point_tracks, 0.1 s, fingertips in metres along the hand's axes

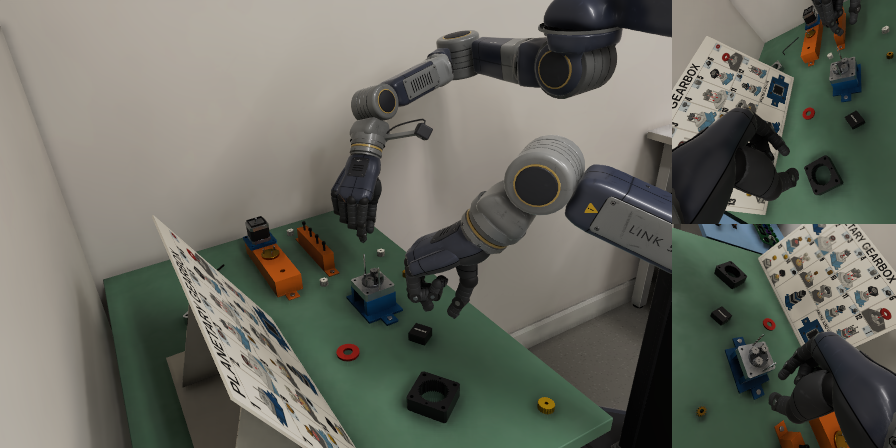R 56 13 993, 8 88 46, -40 45 -80, 9, tips 15 30 125, 15 64 126, 6 43 74, -10 40 66, -21 39 59. L 137 106 701, 9 88 47, 87 16 -47, 8, tips 15 -30 124, 15 -64 125, 6 -43 74, -10 -40 65, -22 -39 60. Base. Camera 607, -9 -88 -47
0: (361.6, 169.9, 0.938)
1: (368.1, 226.5, 1.005)
2: (362.5, 233.7, 0.981)
3 thumb: (0.015, 0.030, 0.125)
4 index: (0.015, 0.064, 0.126)
5 middle: (0.006, 0.043, 0.074)
6 ring: (-0.010, 0.040, 0.066)
7 little: (-0.021, 0.039, 0.059)
10: (440.1, 223.5, 0.644)
11: (450.2, 306.5, 0.694)
12: (429.3, 301.4, 0.707)
13 thumb: (0.015, -0.030, 0.124)
14 index: (0.015, -0.064, 0.125)
15 middle: (0.006, -0.043, 0.074)
16 ring: (-0.010, -0.040, 0.065)
17 little: (-0.022, -0.039, 0.060)
base: (0.000, 0.000, 0.000)

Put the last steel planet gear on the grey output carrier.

0: (356.9, 162.5, 0.988)
1: (364.1, 216.7, 1.055)
2: (357.5, 223.3, 1.033)
3 thumb: (0.015, 0.029, 0.125)
4 index: (0.015, 0.064, 0.125)
6 ring: (-0.010, 0.040, 0.065)
10: (440.0, 223.3, 0.644)
11: (450.2, 306.3, 0.694)
12: (429.1, 301.2, 0.708)
14 index: (0.015, -0.063, 0.125)
15 middle: (0.006, -0.044, 0.074)
17 little: (-0.021, -0.039, 0.060)
